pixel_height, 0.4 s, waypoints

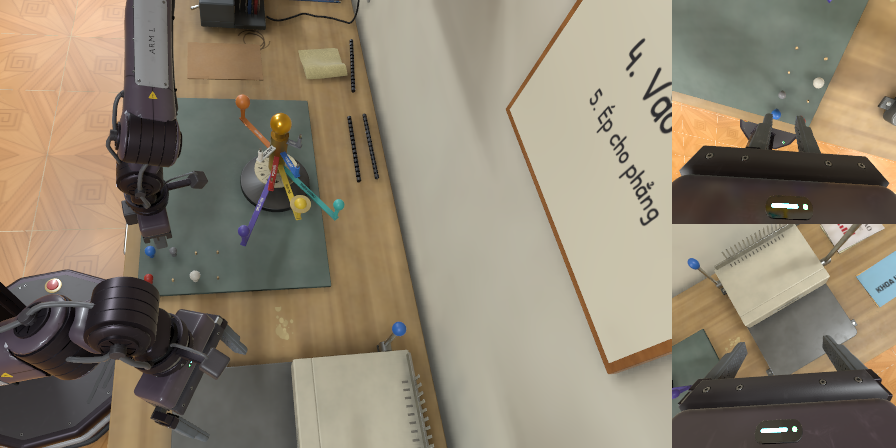R -46 703 141, 45 88 -16, -32 0 -95, 110. L -202 864 455, 0 100 1, 34 1 -94, 32. Base. Camera 984, 14 85 50, 99 -16 0

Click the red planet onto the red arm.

R218388281 L144264087499500499497 B500500500
